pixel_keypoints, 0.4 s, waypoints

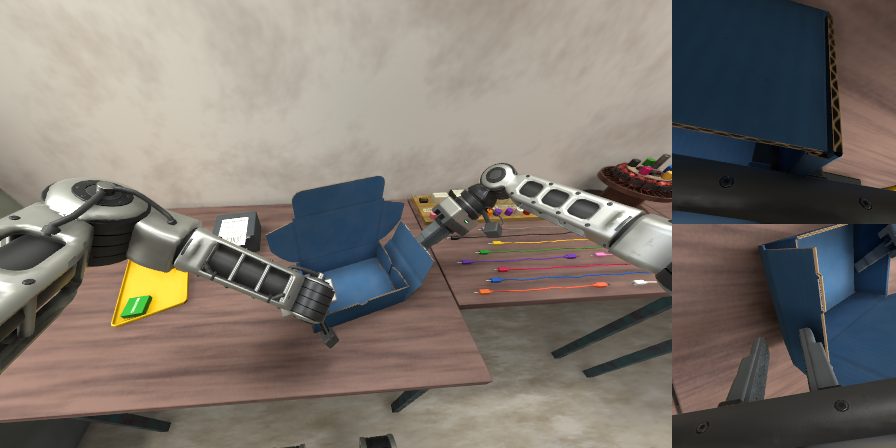R 218 47 562, -62 65 43, -73 -28 -62, 30. L -75 179 558, -17 28 95, -94 23 -24, 9. Base. Camera 537, 0 -72 -69

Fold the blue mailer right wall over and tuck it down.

R611484518582540525565528485 L472614521465611519473608515 B500500500
